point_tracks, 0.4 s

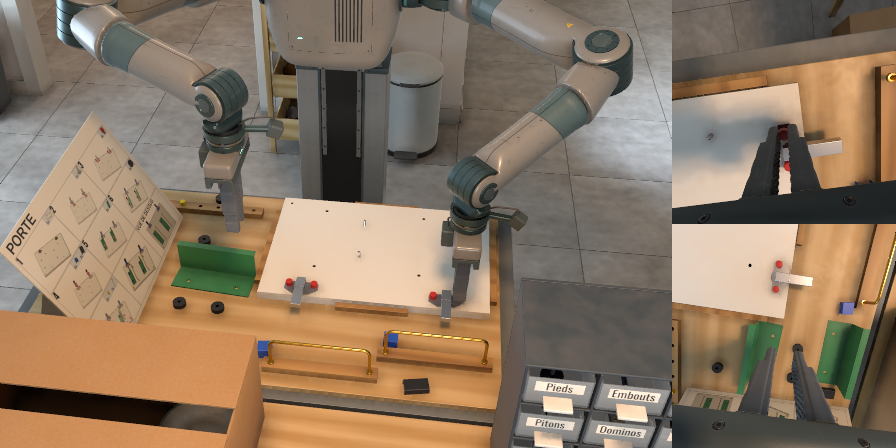R -181 -7 1442, 1 76 65, -14 64 -76, 21. L 234 127 1520, 1 76 65, -13 64 -75, 11. Base. Camera 1935, -1 -76 -65
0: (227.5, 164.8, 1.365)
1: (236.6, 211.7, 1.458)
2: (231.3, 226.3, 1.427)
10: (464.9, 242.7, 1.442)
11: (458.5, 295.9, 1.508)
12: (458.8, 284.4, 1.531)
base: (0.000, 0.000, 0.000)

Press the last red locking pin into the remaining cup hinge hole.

0: (227.6, 164.7, 1.365)
1: (236.7, 211.7, 1.458)
2: (231.4, 226.2, 1.427)
10: (464.9, 245.8, 1.447)
11: (458.3, 296.7, 1.517)
12: (458.5, 289.2, 1.532)
